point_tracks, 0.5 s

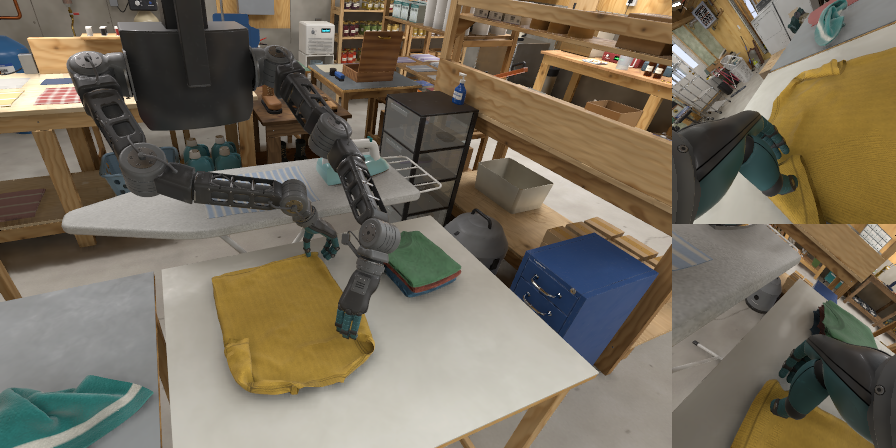R -57 83 1124, -19 84 51, 90 -5 43, 34, tips 15 22 125, 21 71 125, 4 72 125, -13 72 121. L 30 235 905, -6 82 57, 43 -50 76, 34, tips 15 -22 124, 21 -71 125, 4 -71 125, -13 -72 122. Base. Camera 740, 5 -82 -57
0: (322.9, 216.7, 1.063)
1: (307.1, 251.9, 1.113)
2: (324.1, 250.4, 1.136)
3: (0.015, 0.022, 0.125)
4: (0.021, 0.071, 0.125)
5: (0.004, 0.072, 0.125)
6: (-0.013, 0.072, 0.121)
10: (351.7, 285.3, 0.836)
11: (352.0, 314.4, 0.925)
12: (342.8, 330.1, 0.884)
13: (0.015, -0.022, 0.124)
14: (0.021, -0.071, 0.125)
15: (0.004, -0.071, 0.125)
16: (-0.013, -0.072, 0.122)
base: (0.000, 0.000, 0.000)

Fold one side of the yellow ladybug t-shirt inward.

0: (322.4, 219.4, 1.069)
1: (306.8, 254.5, 1.118)
2: (324.0, 252.9, 1.141)
4: (0.021, 0.072, 0.126)
5: (0.004, 0.072, 0.126)
6: (-0.013, 0.072, 0.122)
10: (350.6, 289.5, 0.839)
11: (351.3, 318.2, 0.928)
12: (342.2, 334.1, 0.887)
